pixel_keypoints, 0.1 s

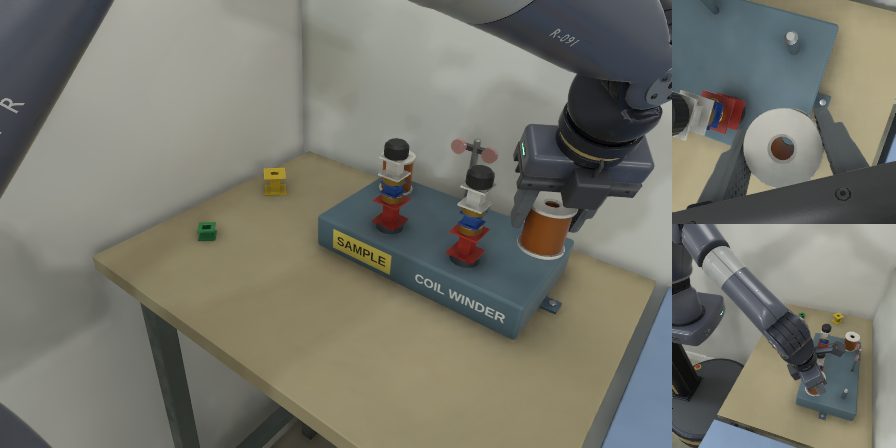R 235 -8 584, 0 56 83, 100 8 -6, 52. Camera 451, 2 -84 -54

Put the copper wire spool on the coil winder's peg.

R756346568687452556741456559
